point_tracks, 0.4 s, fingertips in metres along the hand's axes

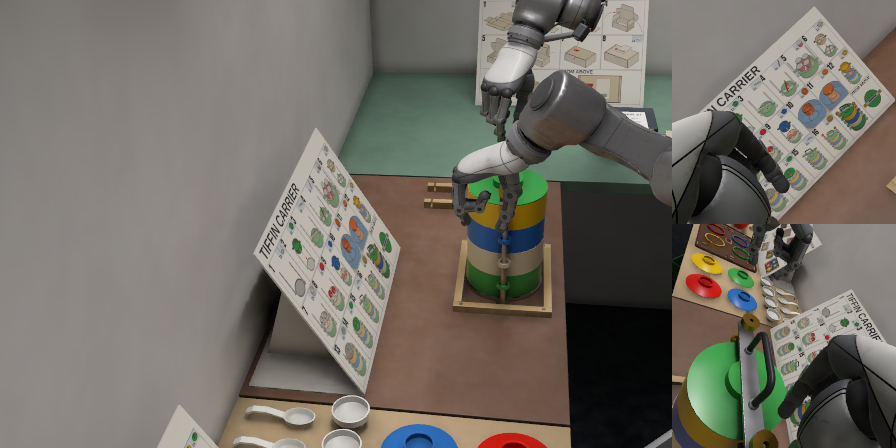R 308 -168 1513, 7 84 53, -68 43 -60, 20, tips 14 25 134, 16 76 136, 7 47 81, -11 43 71. L 221 -6 1275, 7 85 53, 91 16 -38, 22, tips 14 -24 134, 16 -77 135, 7 -47 80, -11 -44 71. Base. Camera 950, -7 -85 -53
0: (511.4, 64.9, 1.450)
1: (514.7, 124.6, 1.525)
2: (502.2, 132.7, 1.501)
3 thumb: (0.014, 0.025, 0.134)
4 index: (0.016, 0.076, 0.136)
5 middle: (0.007, 0.047, 0.081)
6 ring: (-0.011, 0.043, 0.071)
10: (484.2, 147.1, 1.211)
11: (496.2, 220.9, 1.267)
12: (468.7, 216.4, 1.283)
13 thumb: (0.014, -0.024, 0.134)
14 index: (0.016, -0.077, 0.135)
15 middle: (0.007, -0.047, 0.080)
16 ring: (-0.011, -0.044, 0.071)
base: (0.000, 0.000, 0.000)

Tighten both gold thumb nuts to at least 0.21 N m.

0: (510.9, 65.8, 1.452)
1: (515.4, 125.2, 1.528)
2: (501.0, 133.5, 1.504)
3 thumb: (0.014, 0.024, 0.134)
4 index: (0.016, 0.077, 0.136)
5 middle: (0.006, 0.047, 0.081)
10: (501.0, 117.3, 1.272)
11: (512.2, 187.0, 1.333)
12: (484.7, 187.1, 1.339)
14 index: (0.016, -0.078, 0.136)
base: (0.000, 0.000, 0.001)
